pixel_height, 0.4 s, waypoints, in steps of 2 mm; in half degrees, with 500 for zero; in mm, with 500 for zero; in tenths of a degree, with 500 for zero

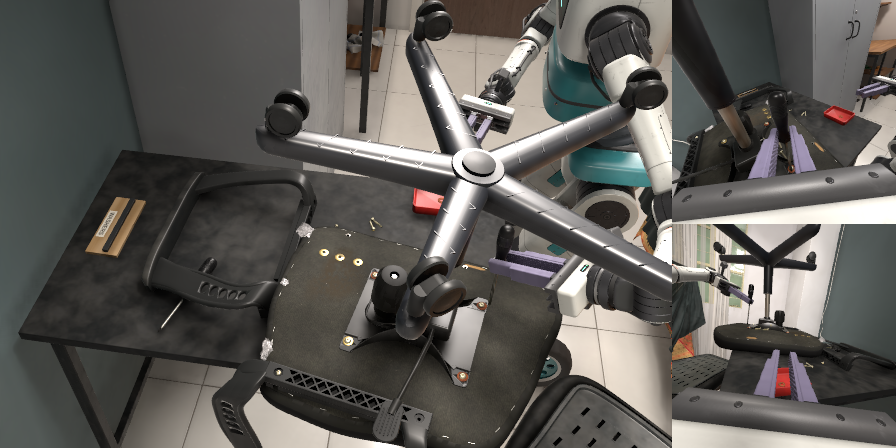R 309 998 1224, -46 0 -89, -89 0 46, 18. L 297 882 778, -69 40 61, 67 2 75, 21. Base. Camera 1845, 1 72 70, 100 -2 0

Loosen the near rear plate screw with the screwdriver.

R464146424 L495259479501499500479 B500500500
